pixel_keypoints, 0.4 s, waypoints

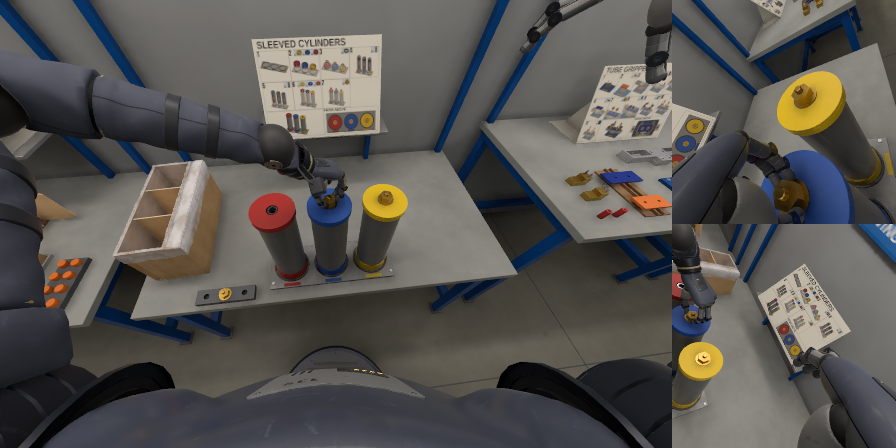R 359 -232 330, 0 58 82, -70 -58 41, 96, tips 15 -32 111, 21 124 112, 4 125 112, -12 126 109, -30 121 88. L -17 -62 573, -1 57 82, -79 50 -36, 26, tips 16 -27 124, 24 -68 125, 6 -69 125, -9 -40 58, -21 -40 53. Base. Head 0 55. Camera 1505, 0 -57 -82

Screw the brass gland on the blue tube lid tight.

R843103501790282502699248500t500500500m500500500r500500500l500500500 L492406499486464511498460489t498487497i499506499m500509498r499498498l500499498 B500500500
